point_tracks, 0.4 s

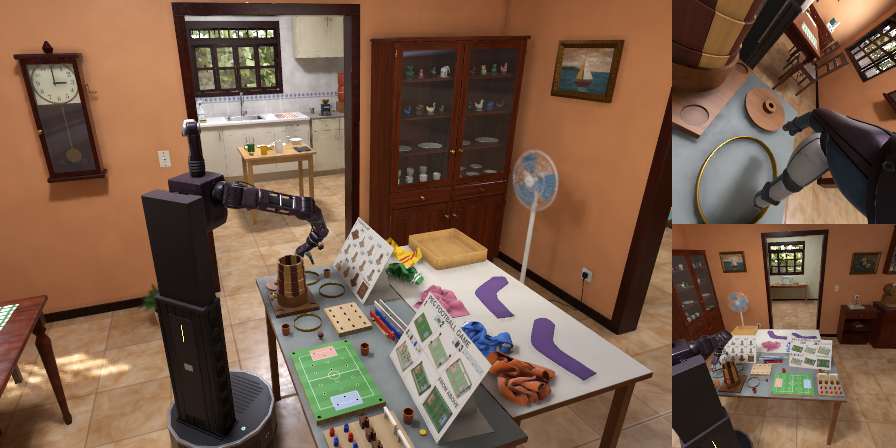R -166 199 2235, 2 87 50, -99 7 -9, 81, tips 13 -10 103, 20 87 105, 5 90 105, -9 34 56, -18 33 50. Base. Camera 1127, -2 -93 -38
0: (300.7, 242.4, 2.176)
1: (312.0, 261.8, 2.240)
2: (292.0, 263.4, 2.230)
3: (0.013, -0.010, 0.103)
4: (0.020, 0.087, 0.105)
5: (0.005, 0.090, 0.105)
6: (-0.009, 0.034, 0.056)
7: (-0.018, 0.033, 0.050)
base: (0.000, 0.000, 0.000)

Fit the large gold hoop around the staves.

0: (302.2, 250.9, 2.199)
1: (314.3, 271.8, 2.242)
2: (296.6, 268.7, 2.279)
3: (0.013, -0.011, 0.103)
4: (0.020, 0.088, 0.105)
7: (-0.018, 0.033, 0.051)
